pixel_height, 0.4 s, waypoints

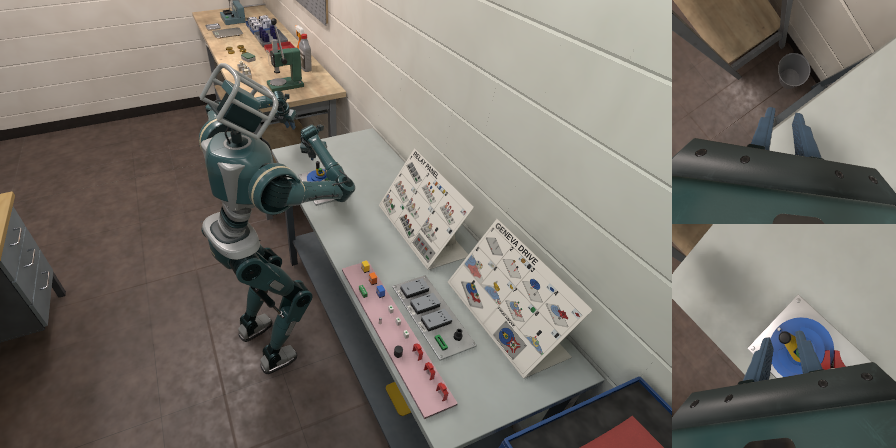R -98 1151 1765, 10 89 45, 98 0 -22, 33. L -247 1167 2094, 18 91 38, 89 1 -45, 26. Base. Camera 1270, -1 66 75, 100 1 0

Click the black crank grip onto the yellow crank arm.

R312155168500500500528 L290125103 B500500500
